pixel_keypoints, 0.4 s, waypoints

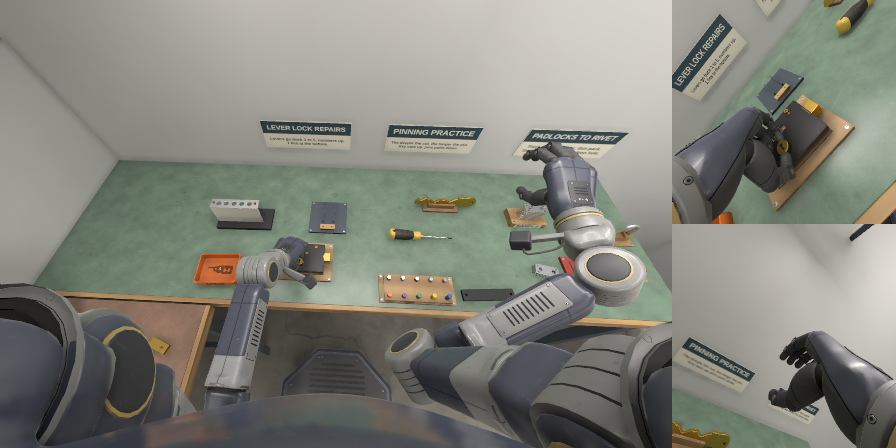R 382 -100 516, 8 -31 95, 7 -95 -31, 50, tips 15 14 124, 21 79 126, 4 79 125, -12 80 122, -28 82 109. L -109 113 762, 0 50 87, -34 82 -47, 8, tips 17 -31 107, 18 -62 108, 6 -45 63, -10 -43 56, -22 -42 51. Base. Head 3 58. Camera 740, 0 -53 -85

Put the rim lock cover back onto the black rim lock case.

Rt500500500i500500500m500500500r500500500l500500499 L457530500461564498465548503t500505500i500495499m500500500r500501500l501501501 B500500500
